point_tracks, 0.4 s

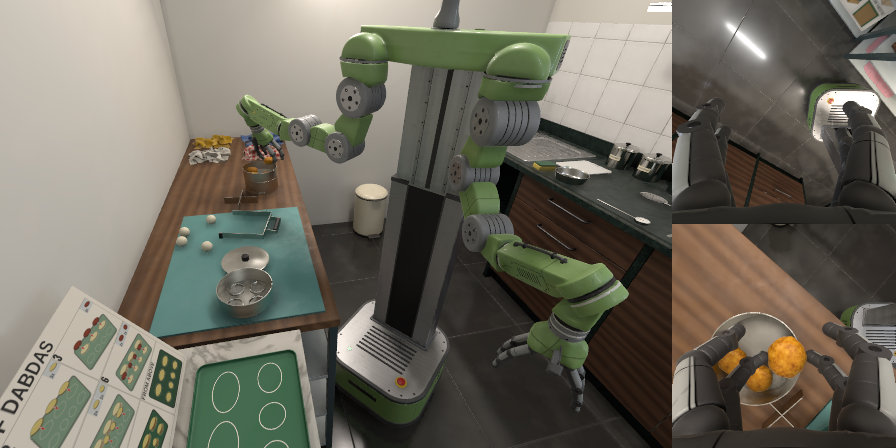R -295 -303 1471, 20 63 75, 82 32 -48, 86, tips 19 -51 147, 18 51 147, -18 33 147, -18 -27 147. L 419 321 680, -3 84 54, -79 -35 50, 126, tips 18 74 147, 18 -74 147, -18 -74 147, -18 74 147. Base. Camera 708, 3 -84 -54
0: (260.0, 134.3, 1.381)
1: (261.6, 153.8, 1.497)
2: (278.5, 158.9, 1.446)
3: (0.019, -0.051, 0.147)
4: (0.018, 0.051, 0.147)
5: (-0.018, 0.033, 0.147)
6: (-0.018, -0.027, 0.147)
10: (557.9, 339.1, 0.615)
11: (498.4, 356.7, 0.717)
12: (575.3, 397.5, 0.644)
13: (0.018, 0.074, 0.147)
14: (0.018, -0.074, 0.147)
15: (-0.018, -0.074, 0.147)
16: (-0.018, 0.074, 0.147)
base: (0.000, 0.000, 0.000)

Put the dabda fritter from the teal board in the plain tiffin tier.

0: (257.5, 131.7, 1.422)
1: (258.9, 150.6, 1.538)
2: (275.4, 155.7, 1.489)
5: (-0.018, 0.030, 0.147)
6: (-0.018, -0.023, 0.146)
10: (557.7, 338.9, 0.615)
11: (498.3, 356.6, 0.717)
12: (575.2, 397.4, 0.644)
